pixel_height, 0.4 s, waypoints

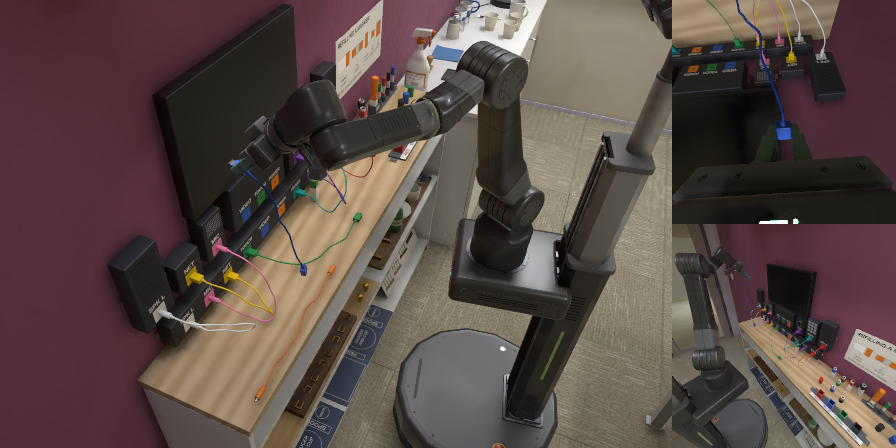R -174 604 829, -64 71 29, -42 0 -91, 19. Base. Camera 1113, 0 67 74, 100 0 0

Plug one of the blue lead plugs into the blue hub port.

R241165508500500500481 B500502500
